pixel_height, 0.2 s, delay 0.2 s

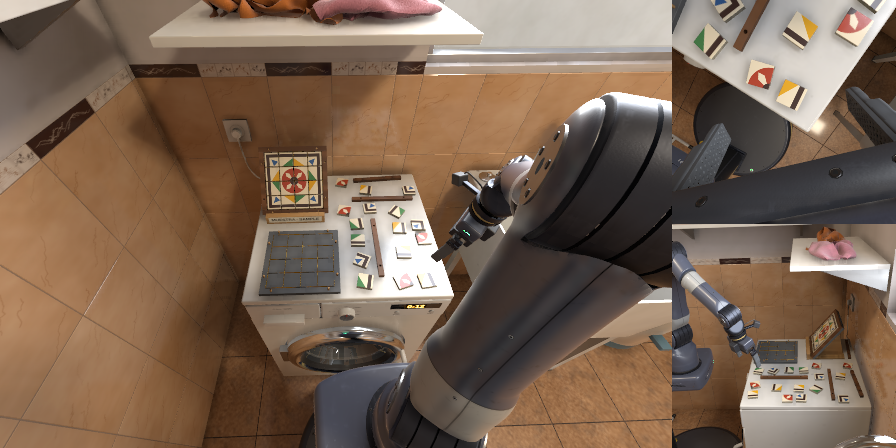R 270 518 408, -23 96 17, 64 1 77, 110. Base. Camera 711, 0 75 67, 100 0 0

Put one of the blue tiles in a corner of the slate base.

R411253127511441523500
